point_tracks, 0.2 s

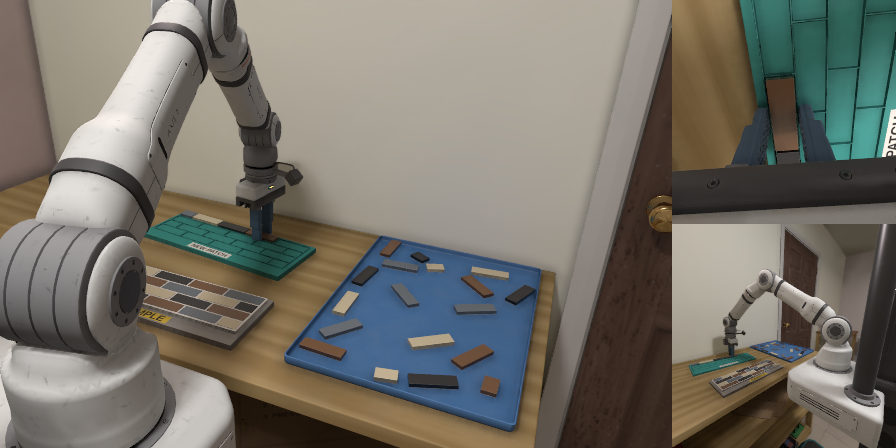R -158 16 1200, -4 91 42, -49 35 -80, 26. Base. Camera 549, 4 -91 -42
0: (260.1, 177.6, 1.150)
1: (267.4, 226.5, 1.219)
2: (254.6, 234.3, 1.182)
base: (0.000, 0.000, 0.000)

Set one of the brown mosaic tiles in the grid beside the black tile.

0: (260.0, 177.6, 1.150)
1: (268.6, 225.7, 1.223)
2: (253.1, 235.2, 1.178)
base: (0.000, 0.000, 0.001)
